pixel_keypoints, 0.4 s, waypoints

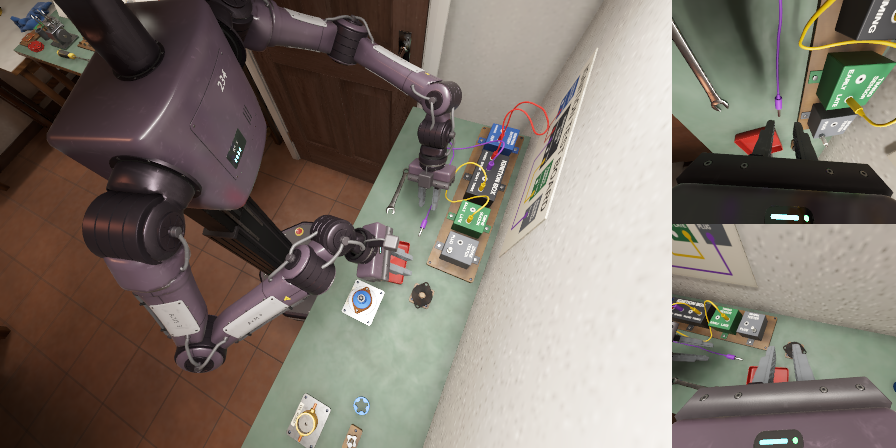R 153 90 674, 77 33 55, -15 92 -35, 23. L 259 -57 861, 10 78 62, 80 31 -52, 26. Base. Camera 1759, -16 -38 -91

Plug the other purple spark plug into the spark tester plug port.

R529536500569545500567573500 L599421524598479527583474516 B500500500
